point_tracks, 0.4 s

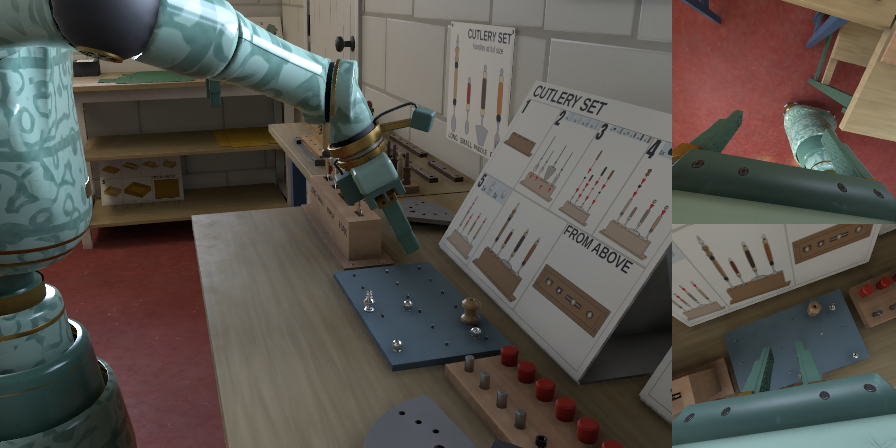R 90 17 863, 46 82 33, 10 32 -94, 31. L -258 -268 1421, 1 94 33, 24 32 -92, 110. Base. Camera 402, -1 -94 -33
0: (363.4, 155.8, 0.824)
1: (401.2, 229.6, 0.887)
2: (409.2, 243.2, 0.839)
10: (208.6, 36.9, 1.382)
11: (215.0, 100.5, 1.362)
12: (210.3, 91.6, 1.481)
base: (0.000, 0.000, 0.000)

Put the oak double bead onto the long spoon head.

0: (418.2, 181.2, 0.783)
1: (455.2, 256.6, 0.845)
2: (465.9, 272.6, 0.797)
10: (208.6, 36.9, 1.382)
11: (215.1, 100.5, 1.362)
12: (210.4, 91.6, 1.481)
